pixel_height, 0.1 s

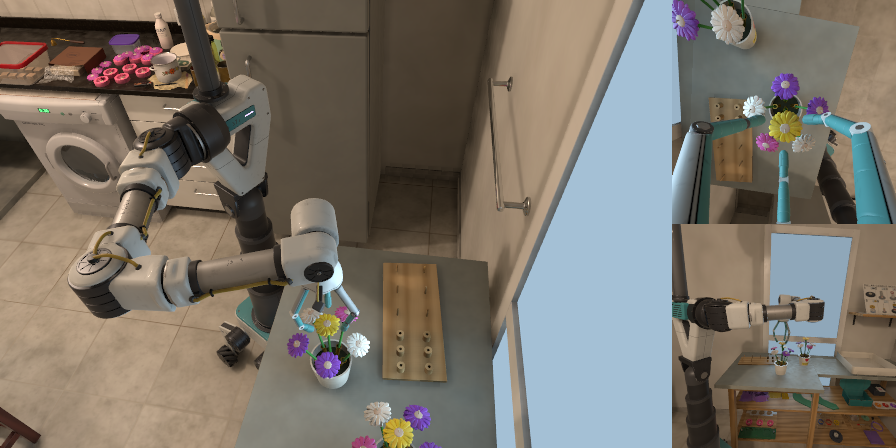R -61 864 533, 2 100 -1, -86 2 51, 65, tips 0 -39 199, 34 19 199, -34 19 200. Base. Camera 1127, -4 73 68, 100 5 0

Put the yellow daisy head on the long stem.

R330309290489489493501t500500500i500500500m500500500
